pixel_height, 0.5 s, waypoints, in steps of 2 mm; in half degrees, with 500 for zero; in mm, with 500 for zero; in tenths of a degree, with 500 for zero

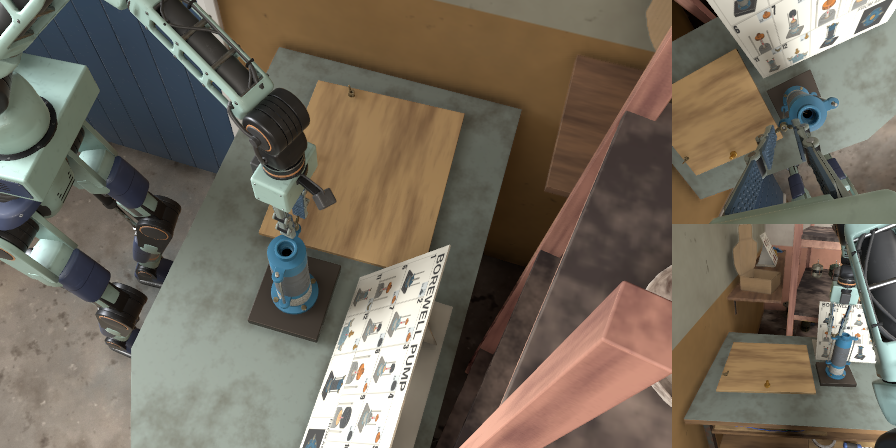R -92 1001 511, 0 100 0, -46 0 -89, 29. Base. Camera 2054, -2 89 45, 100 2 0

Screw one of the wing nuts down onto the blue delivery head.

R293218526500510501510 B500500500
